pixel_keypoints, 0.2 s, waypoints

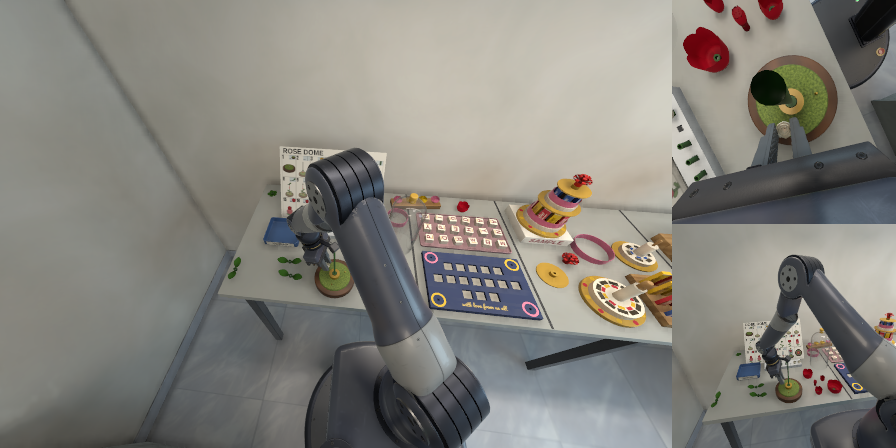R -33 141 817, 28 67 69, -27 74 -61, 19. Base. Head 6 50. Camera 779, 0 -64 -77

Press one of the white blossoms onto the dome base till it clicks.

R478529507491555502489566510 B500500500
